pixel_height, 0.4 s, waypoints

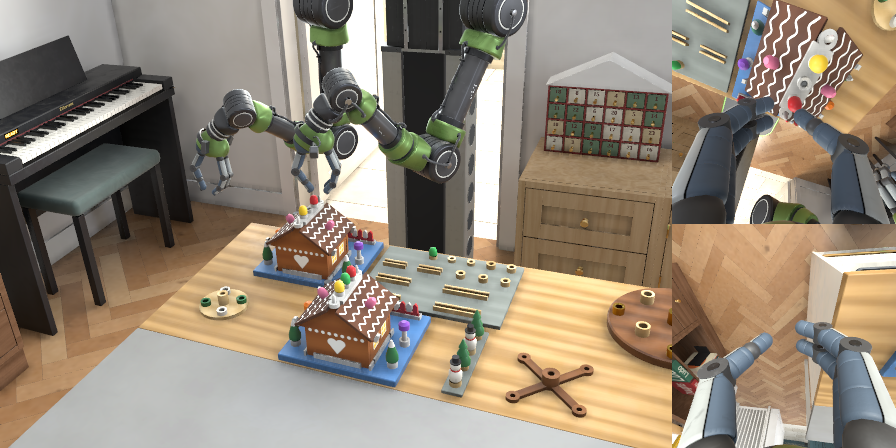R -387 837 1790, -18 98 -11, 92 13 -38, 25, tips 0 -21 146, 12 21 147, -12 21 147. L -89 743 1560, 1 100 0, -100 1 6, 21, tips 0 20 145, 12 -19 147, -12 -19 146. Base. Camera 951, -3 48 88, 100 7 0

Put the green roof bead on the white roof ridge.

R209185114500500500501t500500500i500500500m500501500 L382198170500500500502t500501500i500499500m500499500 B500500500
